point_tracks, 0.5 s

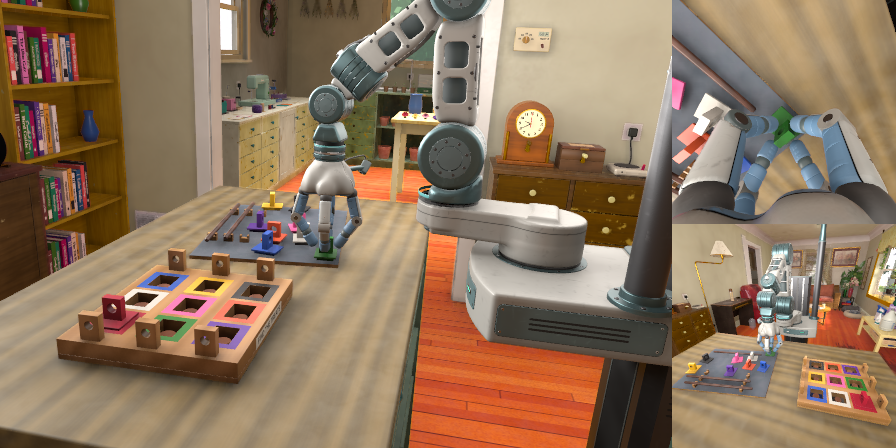R -20 29 1102, -4 96 29, -7 29 -96, 30, tips 0 -24 158, 25 0 157, 0 25 157, -25 0 157. Base. Camera 396, 4 -96 -29
0: (327.5, 178.1, 1.068)
1: (326.1, 234.0, 1.126)
2: (324.0, 241.9, 1.079)
3: (0.000, -0.024, 0.158)
4: (0.025, 0.000, 0.157)
5: (0.000, 0.025, 0.157)
6: (-0.025, 0.000, 0.157)
base: (0.000, 0.000, 0.000)

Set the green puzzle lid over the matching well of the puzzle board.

0: (327.5, 180.0, 1.068)
1: (325.6, 237.2, 1.118)
2: (324.3, 242.2, 1.089)
3: (0.000, -0.012, 0.158)
4: (0.021, 0.000, 0.157)
5: (0.000, 0.016, 0.157)
6: (-0.024, 0.000, 0.158)
